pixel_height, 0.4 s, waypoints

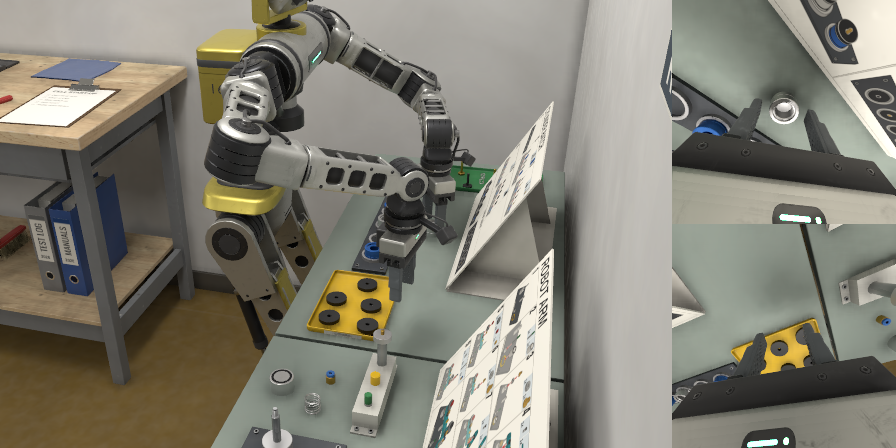R 109 729 1088, 0 100 0, -43 0 -90, 52. L 208 790 1437, 0 100 -1, 26 -1 -97, 60. Base. Camera 821, -1 48 87, 100 1 0

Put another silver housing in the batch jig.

R401285092 L432223023500500500500 B500500500
